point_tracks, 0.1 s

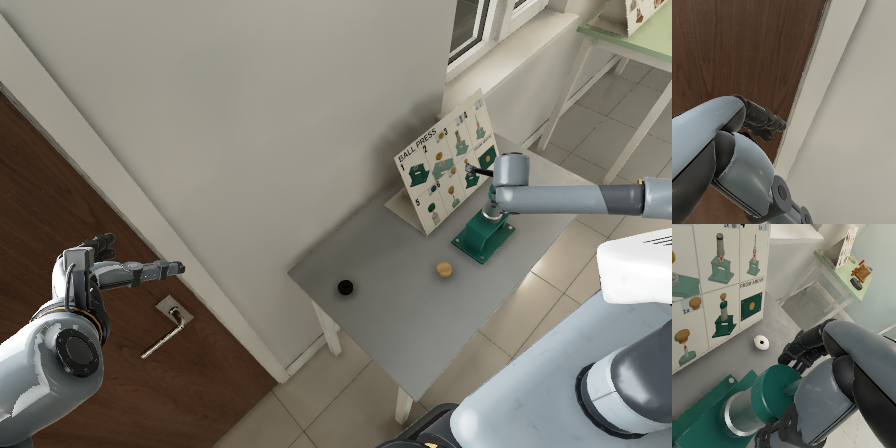R 453 -89 1076, 11 58 81, 53 -72 44, 69, tips 16 4 124, 27 89 125, 6 90 124, -13 41 62. L -262 45 516, 36 -21 91, 93 20 -32, 96, tips 17 13 122, 29 -106 123, 6 -107 125, -18 -107 121. Camera 1102, -10 -57 -82
0: (510.2, 159.8, 0.979)
1: (493.5, 201.8, 1.056)
2: (504.6, 179.8, 1.095)
3: (0.016, 0.004, 0.124)
4: (0.027, 0.089, 0.125)
5: (0.006, 0.090, 0.124)
6: (-0.013, 0.041, 0.062)
10: (42.7, 289.7, 0.407)
11: (171.8, 267.5, 0.498)
12: (104.9, 247.2, 0.535)
13: (0.017, 0.013, 0.122)
14: (0.029, -0.106, 0.123)
15: (0.006, -0.107, 0.125)
16: (-0.018, -0.107, 0.121)

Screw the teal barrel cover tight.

0: (510.0, 160.5, 0.979)
1: (500.7, 203.9, 1.051)
2: (497.1, 179.1, 1.101)
3: (0.016, 0.003, 0.124)
4: (0.028, 0.090, 0.125)
6: (-0.013, 0.040, 0.066)
10: (42.8, 289.2, 0.408)
11: (171.7, 267.1, 0.499)
12: (104.8, 246.9, 0.536)
14: (0.029, -0.106, 0.124)
